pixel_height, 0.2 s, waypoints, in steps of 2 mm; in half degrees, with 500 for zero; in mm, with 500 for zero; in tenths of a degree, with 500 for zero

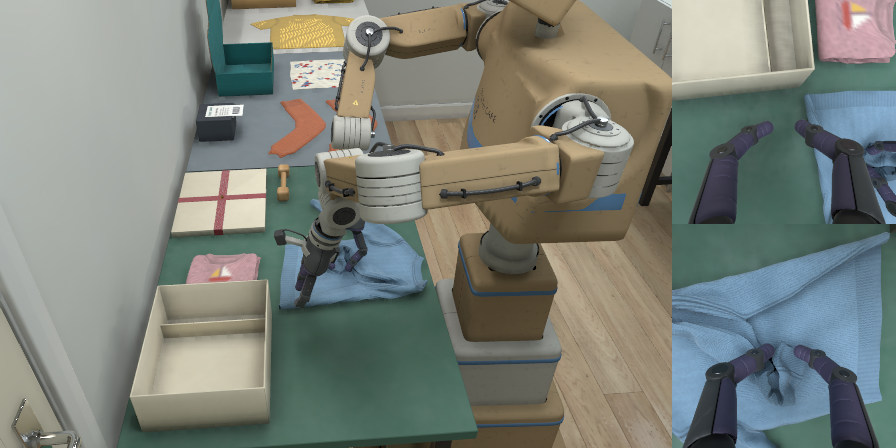R -1 868 995, -7 97 -22, -99 -4 15, 22, tips 0 -19 146, 0 19 147. L -81 797 831, -34 94 4, 0 -5 100, 25, tips 0 21 146, 0 -20 147. Base. Camera 1694, -1 60 80, 100 1 0

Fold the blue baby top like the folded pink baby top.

R340264411500500500501t500500501i500500500 L299292449500500500501t500500500i500500500 B500500500
